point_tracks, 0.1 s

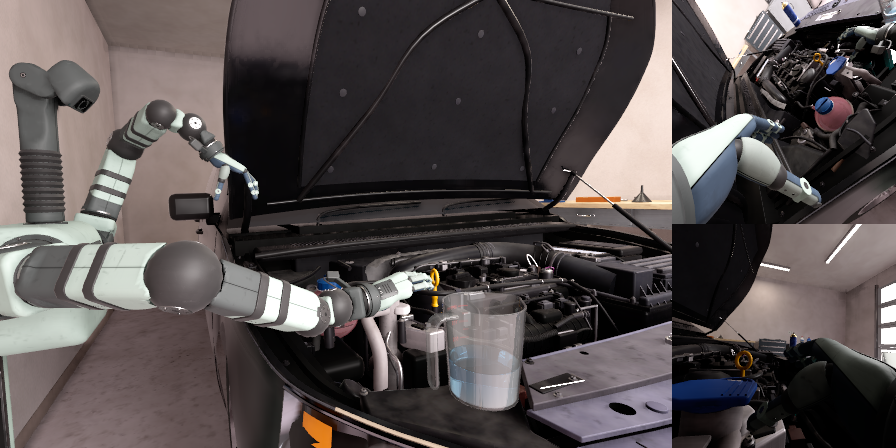R 153 146 779, 50 34 80, 77 -59 -24, 81, tips 13 -10 103, 18 89 104, 3 90 105, -11 90 102. L -263 -73 940, 3 100 9, -92 7 -39, 81, tips 13 10 103, 18 -89 104, 3 -89 105, -11 -90 102. Camera 1033, -3 -100 -8
0: (383.7, 278.2, 0.683)
1: (386.6, 302.2, 0.791)
2: (424.4, 277.2, 0.767)
3: (0.013, -0.010, 0.103)
4: (0.018, 0.089, 0.104)
5: (0.003, 0.090, 0.105)
6: (-0.011, 0.090, 0.102)
10: (232.4, 149.0, 0.929)
11: (215.1, 195.8, 0.921)
12: (254.3, 194.5, 0.959)
13: (0.013, 0.010, 0.103)
14: (0.018, -0.089, 0.104)
15: (0.003, -0.089, 0.105)
16: (-0.011, -0.090, 0.102)

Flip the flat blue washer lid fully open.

0: (384.0, 277.0, 0.693)
1: (387.0, 300.9, 0.801)
2: (424.2, 276.1, 0.777)
10: (232.2, 148.9, 0.929)
11: (214.9, 195.8, 0.920)
12: (254.2, 194.4, 0.959)
